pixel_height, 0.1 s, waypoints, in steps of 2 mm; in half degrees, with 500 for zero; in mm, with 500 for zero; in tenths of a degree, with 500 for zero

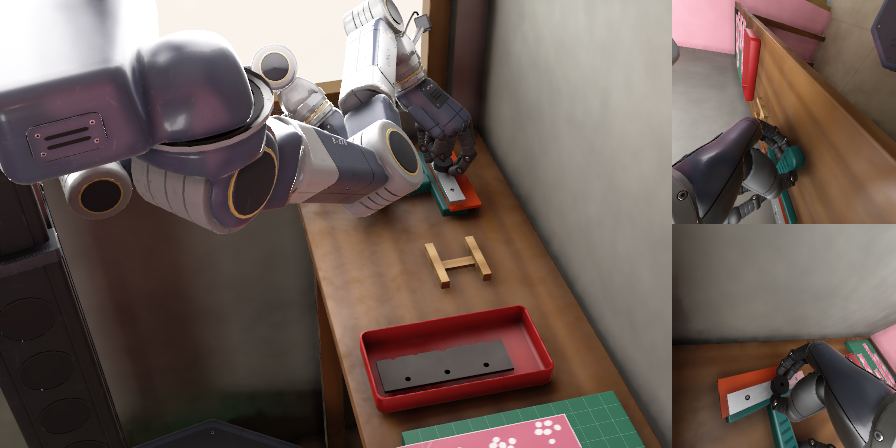R 137 788 1046, 0 100 -1, 84 0 -54, 29, tips 16 25 124, 24 69 126, 5 70 126, -10 43 56, -22 42 50. L 31 816 1021, 58 76 28, -31 -11 95, 27, tips 15 -25 124, 24 -67 125, 6 -67 125, -10 -43 56, -22 -42 51. Base. Camera 1638, -2 66 75, 100 3 0

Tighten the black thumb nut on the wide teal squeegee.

R442159425500429500506t499496500i500502500m501502500r501498505l500497505 L373185411500500500485t504466487i498517494m499517493r500501500l501501500 B500500500
